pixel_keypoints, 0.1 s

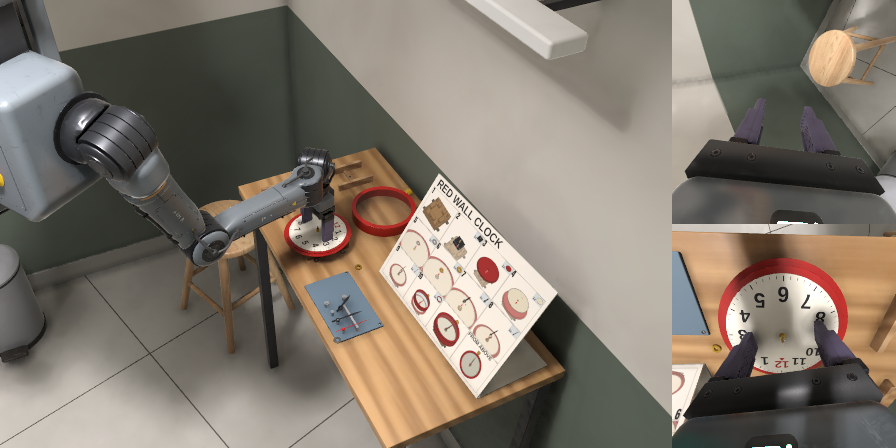R -49 8 1801, 1 74 68, -60 -54 59, 80. L -566 -191 1913, 43 -5 90, -47 84 27, 50. Base. Camera 1279, 0 -74 -68

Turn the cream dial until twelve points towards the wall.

R479447496492516497469485497 L264393500 B500500500
